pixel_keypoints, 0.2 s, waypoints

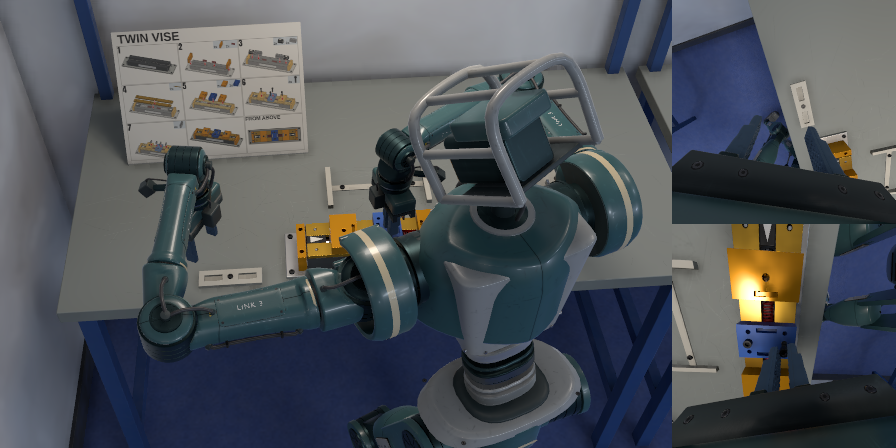R 110 3 1718, 0 67 74, 34 70 -63, 12. L -252 35 1610, 1 65 76, 42 -69 59, 61. Base. Camera 1409, -1 -66 -75

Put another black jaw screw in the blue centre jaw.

R557441502551499500555509504 B500500500
